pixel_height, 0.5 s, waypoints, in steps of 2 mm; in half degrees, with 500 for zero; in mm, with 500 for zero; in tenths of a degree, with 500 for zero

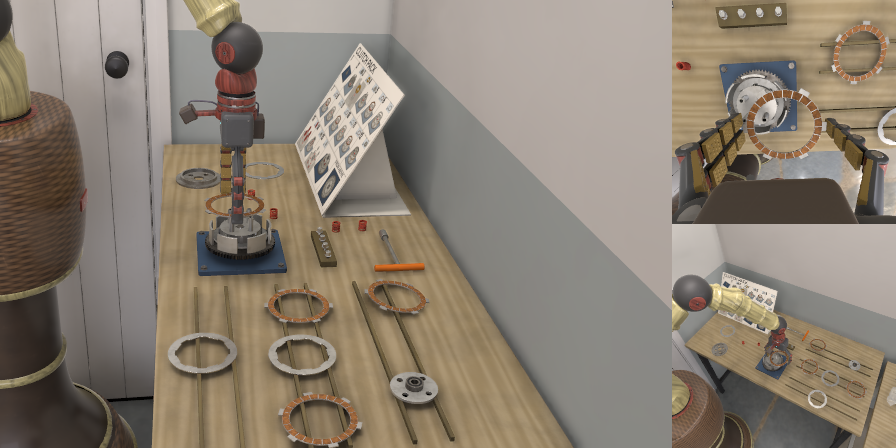R -143 596 1279, -1 100 0, 17 0 -99, 114. Base. Camera 1544, 3 44 90, 100 -6 0

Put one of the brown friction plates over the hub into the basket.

R240212453502500501496 B500500500
